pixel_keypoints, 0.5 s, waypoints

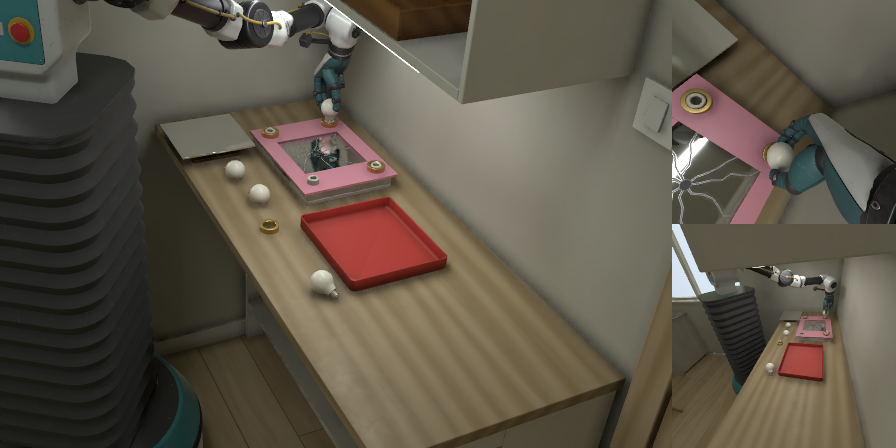R -14 -292 2144, 12 96 24, -46 -16 87, 39, tips 15 20 124, 24 75 126, 6 74 125, -9 41 57, -22 41 52. Base. Camera 1033, 6 -83 -55

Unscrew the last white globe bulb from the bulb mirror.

R487250500501323497487322503t500491500i500507500m500507500r500500504l501499506 B500500500
